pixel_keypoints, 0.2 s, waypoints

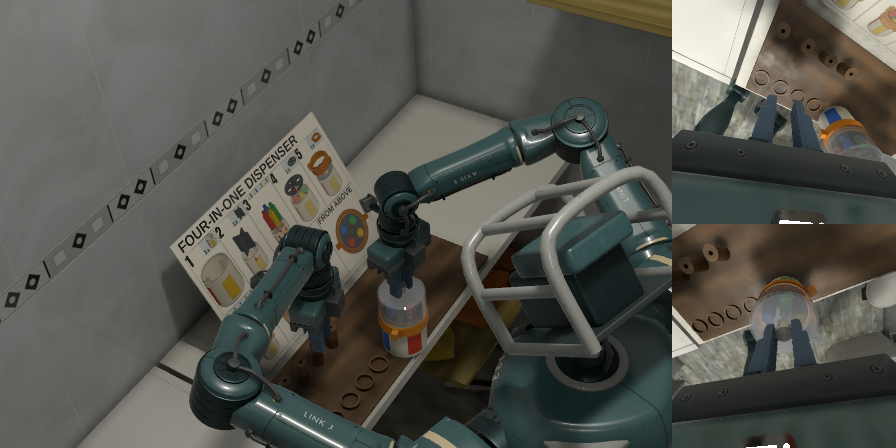R 112 106 1772, 8 73 68, 67 -54 50, 18. L -24 187 1688, 9 73 68, 32 -67 67, 19. Base. Camera 1450, -9 -73 -68

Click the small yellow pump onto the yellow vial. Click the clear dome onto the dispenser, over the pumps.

R561517501558600502570584500 L477594500 B500500500
